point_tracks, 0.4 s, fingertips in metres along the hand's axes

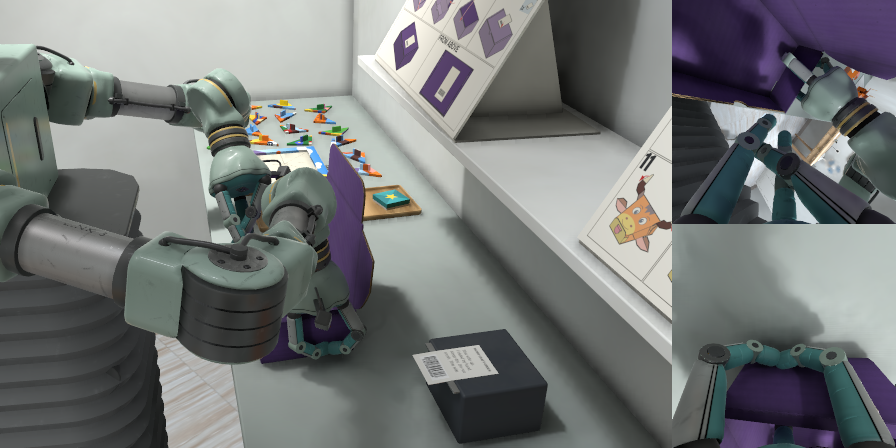R -15 183 1023, 13 88 45, -93 -4 36, 8, tips 0 -13 130, 0 -2 131, -18 9 131. L -113 33 1037, 28 93 -24, 92 -33 -23, 29, tips 0 -33 130, 13 -12 155, -15 -8 155. Base. Camera 1386, 1 -90 -44
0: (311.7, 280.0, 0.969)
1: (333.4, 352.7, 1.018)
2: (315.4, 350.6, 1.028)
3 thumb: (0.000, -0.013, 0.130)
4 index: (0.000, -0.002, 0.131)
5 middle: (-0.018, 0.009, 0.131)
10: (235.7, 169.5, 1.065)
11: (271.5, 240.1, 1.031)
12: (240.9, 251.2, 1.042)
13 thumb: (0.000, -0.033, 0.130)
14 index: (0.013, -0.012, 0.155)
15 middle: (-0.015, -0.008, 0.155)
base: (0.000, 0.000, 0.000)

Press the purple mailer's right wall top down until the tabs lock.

0: (311.8, 280.1, 0.969)
1: (333.9, 352.8, 1.018)
2: (315.0, 350.6, 1.028)
3 thumb: (0.000, -0.015, 0.130)
4 index: (-0.004, 0.000, 0.129)
5 middle: (-0.014, 0.008, 0.130)
10: (239.1, 204.9, 1.007)
11: (277.7, 280.2, 0.970)
12: (248.2, 292.3, 0.989)
14 index: (0.013, -0.012, 0.156)
15 middle: (-0.016, -0.008, 0.156)
